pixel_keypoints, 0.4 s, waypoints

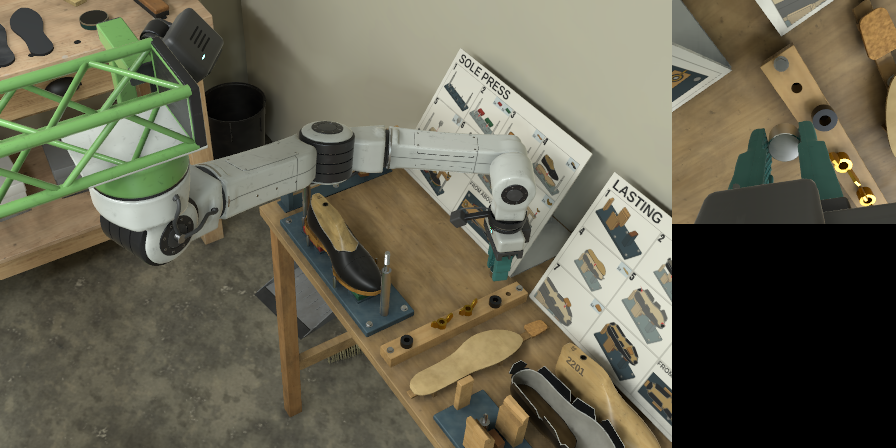R 311 85 1656, 1 71 70, 14 69 -71, 25. Base. Camera 1302, 0 -72 -70

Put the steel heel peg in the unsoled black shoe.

R591440508587500506587518510 B500500500
